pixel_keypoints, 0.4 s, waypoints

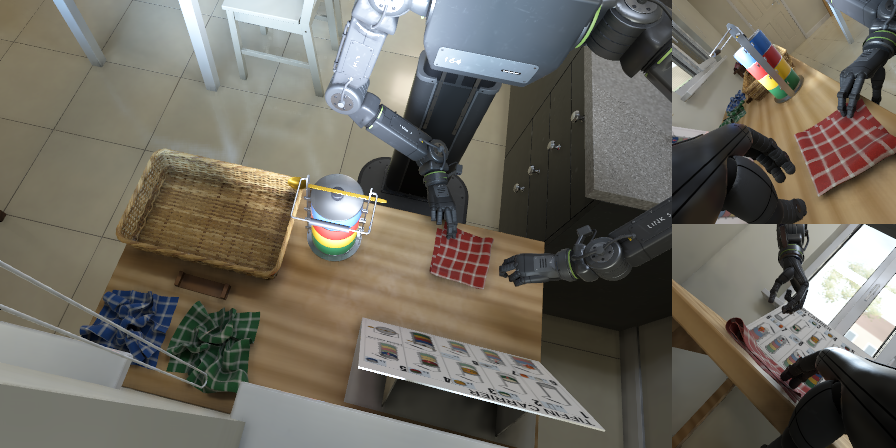R 291 11 1204, 5 92 40, 12 39 -91, 75, tips 12 -5 105, 20 83 106, 6 83 105, -8 34 55, -18 33 49. L 403 111 1023, -13 41 90, 98 18 6, 24, tips 12 -21 105, 20 -58 106, 5 -58 105, -8 -34 55, -18 -33 50. Base. Camera 1069, 4 -42 -91

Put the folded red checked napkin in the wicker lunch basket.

R611440500603494498614513504t500505501i500498500m500498500r500500499l501500501 L704544500683574500668569500t500500500r500500499l501500499 B500501500
